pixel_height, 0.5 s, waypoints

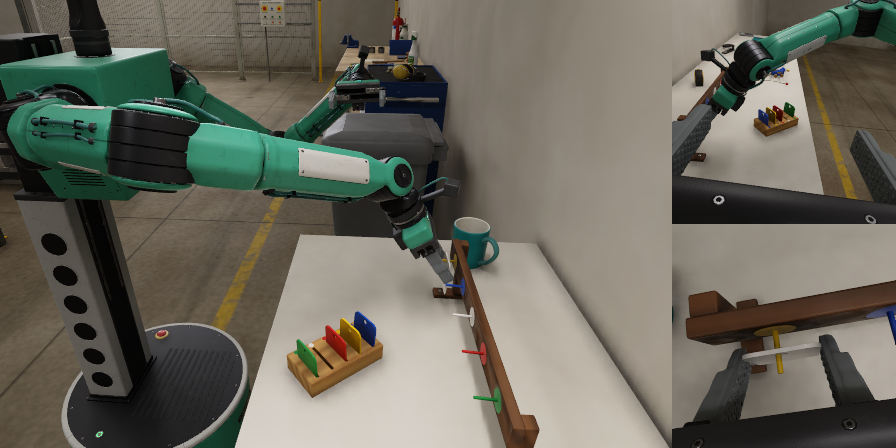R 203 450 674, 56 83 -4, -8 0 -100, 54. L 49 227 1047, -9 7 -99, -99 6 9, 110. Camera 550, 0 47 88, 100 0 0

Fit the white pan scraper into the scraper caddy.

R423260114500499500495 L356102323
